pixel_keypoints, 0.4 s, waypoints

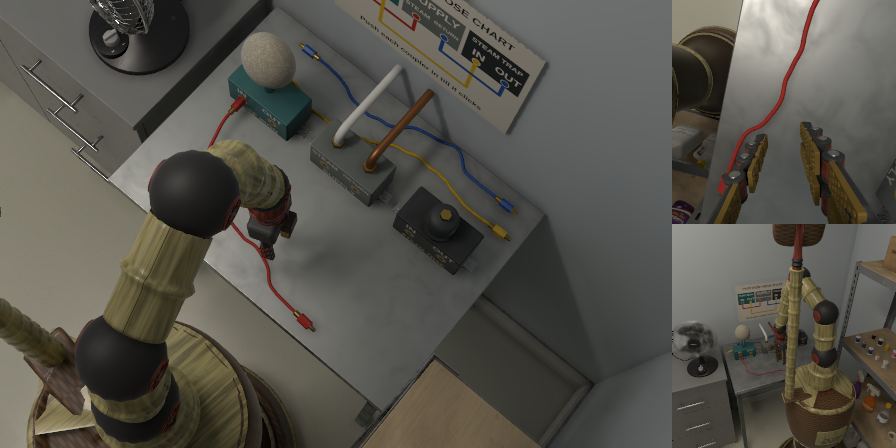R -119 33 1847, -1 34 94, 35 -88 32, 40. Camera 2681, 5 -29 -96

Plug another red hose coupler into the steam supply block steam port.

R475602481462640484484608481
